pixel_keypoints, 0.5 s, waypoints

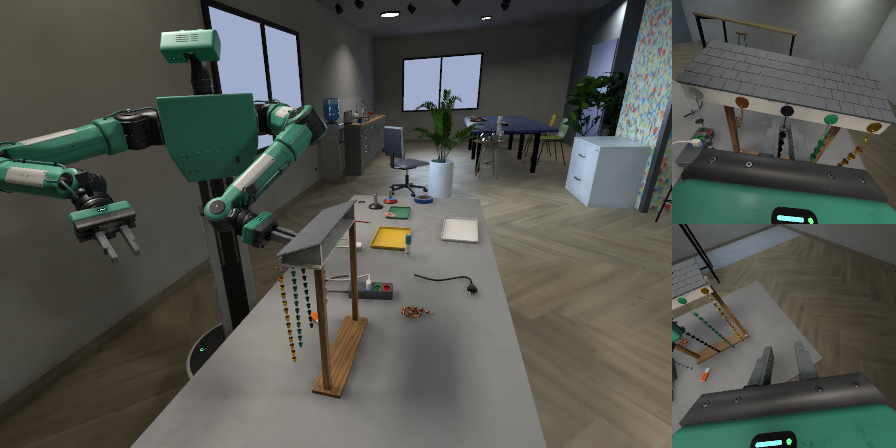R -440 60 717, 64 70 -31, -66 29 -70, 32. L -96 41 850, 94 31 -14, -25 36 -90, 14. Base. Camera 1433, -5 -93 -35

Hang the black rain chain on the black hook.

R265482500 L417501499457530490464518509 B500500500
